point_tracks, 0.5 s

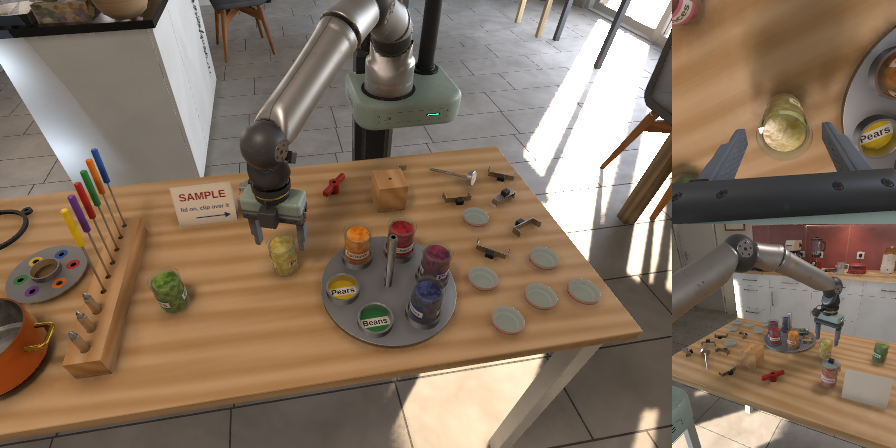R -111 33 800, 2 71 70, 98 12 -16, 79. Base. Camera 667, -2 -71 -70
0: (271.6, 193.4, 0.716)
1: (255.9, 236.2, 0.808)
2: (303.5, 242.8, 0.792)
base: (0.000, 0.000, 0.000)

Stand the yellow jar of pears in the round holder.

0: (272.9, 200.9, 0.728)
1: (257.2, 242.3, 0.820)
2: (304.2, 248.8, 0.805)
